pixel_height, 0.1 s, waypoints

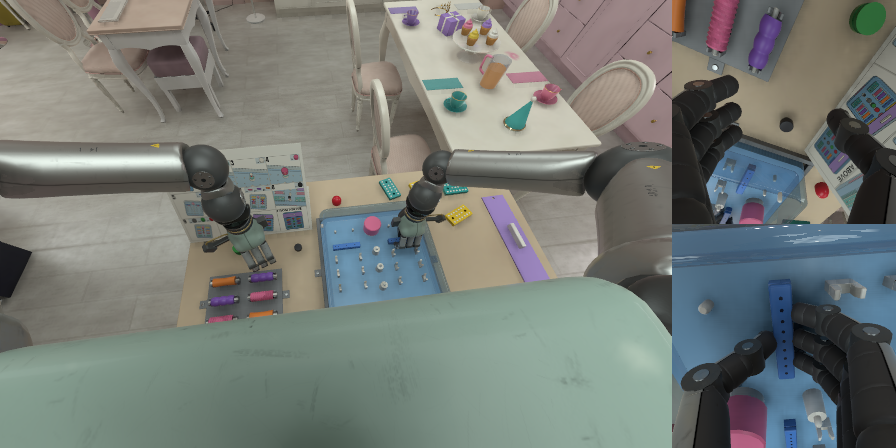R 217 731 332, -1 100 -4, 14 -4 -99, 10, tips 0 -14 144, 23 14 146, 0 14 147, -23 13 147. L -213 626 253, 0 100 0, -47 0 88, 71, tips 0 45 145, 23 -43 146, 0 -43 147, -23 -43 147. Base. Camera 781, 0 89 47, 100 0 0

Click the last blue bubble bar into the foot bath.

R401237050500500500504t500498500i500502500m500502500r500502500 L257248154500500500501t500500500i500500500m500500500r500500500 B500500500
